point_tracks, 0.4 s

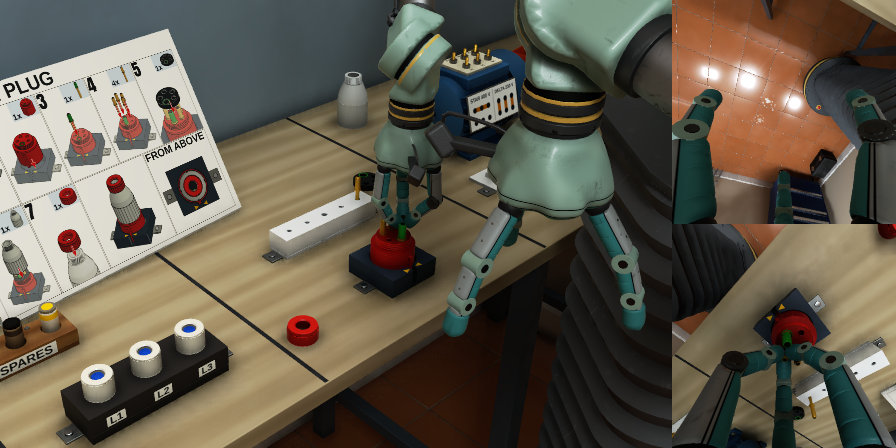R 95 -10 1228, -2 85 53, -88 -27 39, 3, tips 0 -8 145, 9 5 146, -9 5 145. L 162 51 725, -1 85 53, -7 -53 85, 142, tips 0 82 147, 71 -41 147, -71 -41 147. Camera 729, 2 -85 -53
0: (408.3, 139.1, 1.164)
1: (410.3, 218.2, 1.224)
2: (395.5, 214.0, 1.233)
3: (0.000, -0.008, 0.145)
4: (0.009, 0.005, 0.146)
5: (-0.009, 0.005, 0.145)
10: (551.7, 156.2, 0.661)
11: (507.2, 232.4, 0.794)
12: (559.0, 349.0, 0.656)
13: (0.000, 0.082, 0.147)
14: (0.071, -0.041, 0.147)
15: (-0.071, -0.041, 0.147)

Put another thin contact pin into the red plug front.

0: (408.2, 139.0, 1.165)
1: (412.0, 218.6, 1.223)
2: (393.7, 213.3, 1.234)
3: (0.000, -0.010, 0.145)
4: (0.011, 0.006, 0.146)
5: (-0.011, 0.006, 0.146)
10: (551.7, 156.1, 0.662)
11: (507.1, 232.4, 0.794)
12: (559.1, 348.9, 0.657)
